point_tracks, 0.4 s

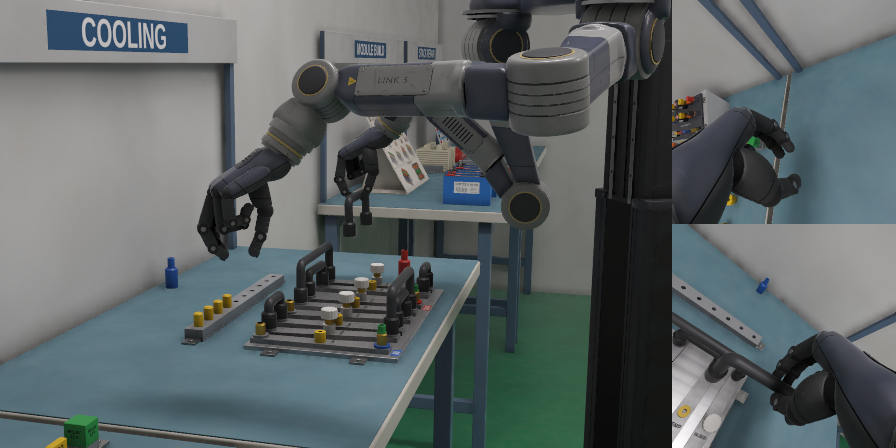R 41 -58 1770, 0 98 18, -96 -5 27, 11, tips 14 33 124, 24 59 125, 6 59 126, -10 42 57, -22 41 52. L -131 32 1202, 0 99 17, 97 -4 24, 26, tips 15 -26 124, 24 -67 126, 7 -68 126, -9 -40 65, -22 -38 59. Base. Camera 440, 0 -98 -18
0: (356.3, 132.6, 1.748)
1: (363.6, 194.1, 1.766)
2: (348.4, 193.4, 1.774)
3: (0.014, 0.033, 0.124)
4: (0.024, 0.059, 0.125)
5: (0.006, 0.059, 0.126)
6: (-0.010, 0.042, 0.057)
7: (-0.022, 0.041, 0.052)
10: (235.8, 157.1, 1.182)
11: (254.3, 246.0, 1.208)
12: (219.8, 247.5, 1.197)
13: (0.015, -0.026, 0.124)
14: (0.024, -0.067, 0.126)
15: (0.007, -0.068, 0.126)
16: (-0.009, -0.040, 0.065)
17: (-0.022, -0.038, 0.059)
base: (0.000, 0.000, 0.000)

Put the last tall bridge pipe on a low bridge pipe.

0: (349.0, 133.2, 1.716)
1: (353.8, 195.7, 1.734)
2: (343.8, 195.3, 1.739)
3: (0.015, 0.042, 0.122)
4: (0.023, 0.056, 0.124)
5: (0.006, 0.055, 0.124)
10: (235.8, 157.1, 1.182)
11: (254.4, 245.9, 1.208)
12: (219.8, 247.4, 1.197)
13: (0.015, -0.027, 0.124)
15: (0.007, -0.068, 0.125)
17: (-0.021, -0.038, 0.059)
